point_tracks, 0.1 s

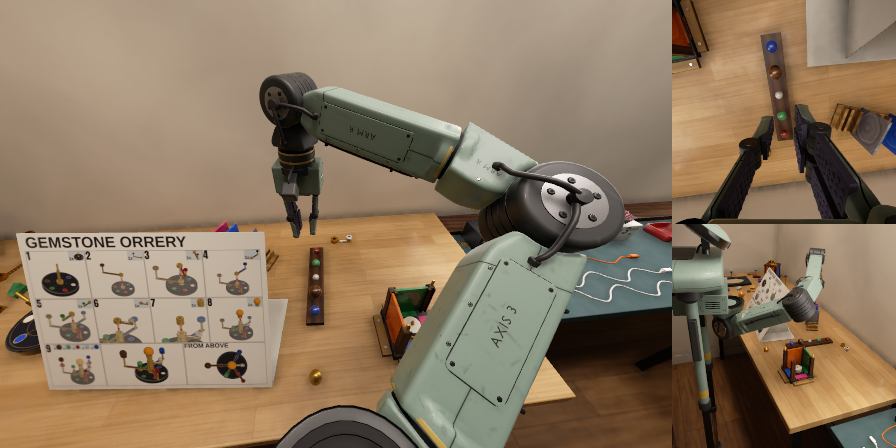R -68 4 493, 0 79 61, -100 -5 7, 22. Base. Camera 514, 0 -78 -62
0: (298.3, 174.6, 0.419)
1: (313.5, 225.3, 0.491)
2: (294.7, 224.5, 0.494)
base: (0.000, 0.000, 0.000)

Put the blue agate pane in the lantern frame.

0: (275.2, 172.4, 0.446)
1: (292.5, 220.8, 0.518)
2: (275.0, 219.4, 0.522)
